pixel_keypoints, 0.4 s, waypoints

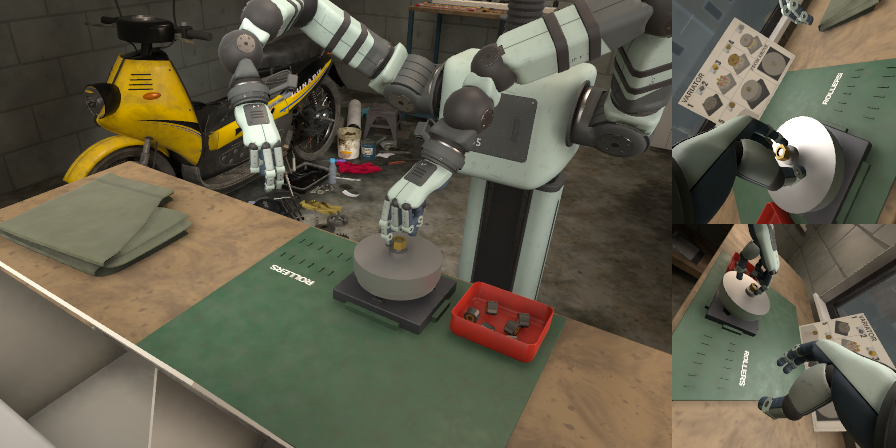R -109 -75 863, -2 87 50, 35 47 -81, 45, tips 12 10 104, 20 68 105, 5 68 105, -8 34 55. L 101 14 811, -2 87 50, 80 -29 53, 20, tips 13 -19 105, 12 -67 106, 6 -37 56, -9 -35 50. Base. Camera 519, 1 -87 -49

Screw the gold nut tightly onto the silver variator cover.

R429321501t499500500i500500500m500500500r500500500 L582403504584506502567517505t500501500i501508499m499501506r500501506 B500500500
